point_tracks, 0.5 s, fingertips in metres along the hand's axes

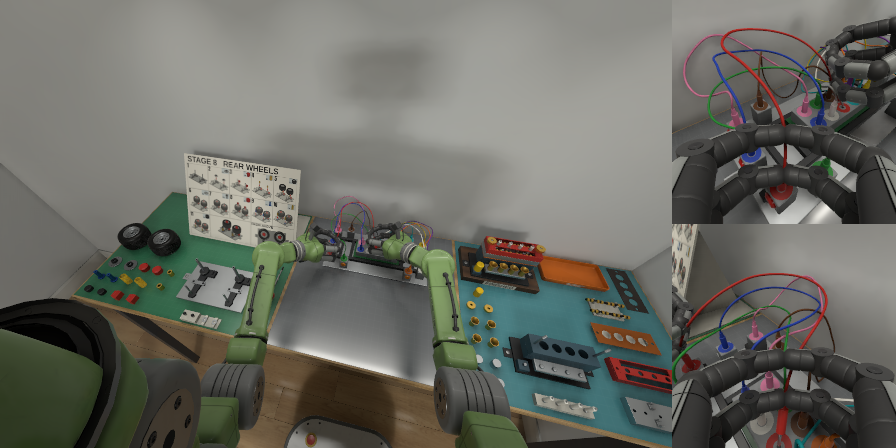R 121 33 875, -56 -30 77, 79 -48 39, 0, tips 18 -5 132, 18 6 131, -18 7 132, -18 -6 132. L -3 59 863, 69 -11 72, 63 58 -51, 0, tips 19 5 132, 18 -5 132, -18 -6 132, -18 6 133. Base. Camera 1630, 0 -66 -75
0: (398.2, 246.4, 0.782)
1: (369.1, 234.6, 0.871)
2: (373.5, 231.6, 0.879)
3 thumb: (0.018, -0.005, 0.132)
4 index: (0.018, 0.006, 0.131)
5 middle: (-0.018, 0.007, 0.132)
6 ring: (-0.018, -0.006, 0.132)
10: (306.2, 247.4, 0.777)
11: (336.1, 243.0, 0.858)
12: (332.3, 239.2, 0.868)
13 thumb: (0.019, 0.005, 0.132)
14 index: (0.018, -0.005, 0.132)
15 middle: (-0.018, -0.006, 0.132)
16 ring: (-0.018, 0.006, 0.133)
base: (0.000, 0.000, 0.000)

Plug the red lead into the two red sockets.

0: (398.0, 248.8, 0.787)
1: (369.0, 236.8, 0.876)
2: (373.4, 233.9, 0.884)
3 thumb: (0.018, 0.000, 0.128)
4 index: (0.018, -0.001, 0.127)
5 middle: (-0.018, -0.002, 0.127)
6 ring: (-0.018, 0.002, 0.127)
10: (306.2, 247.5, 0.778)
11: (336.1, 243.1, 0.859)
12: (332.3, 239.3, 0.869)
13 thumb: (0.019, -0.007, 0.123)
14 index: (0.018, 0.012, 0.120)
15 middle: (-0.018, 0.012, 0.120)
16 ring: (-0.018, -0.013, 0.119)
